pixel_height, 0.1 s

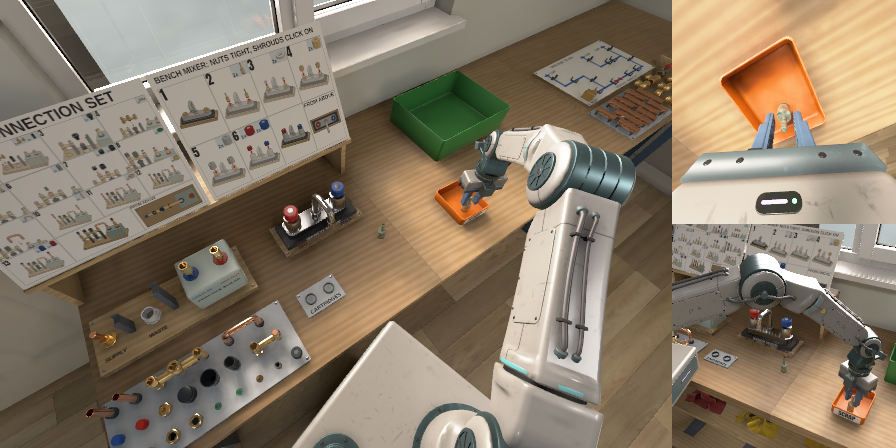R 408 753 555, 0 100 1, 99 0 13, 26. Base. Head 41 58. Camera 797, 0 85 53, 100 0 0

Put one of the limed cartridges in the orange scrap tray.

R469199049500499500500 B500500500 E500500
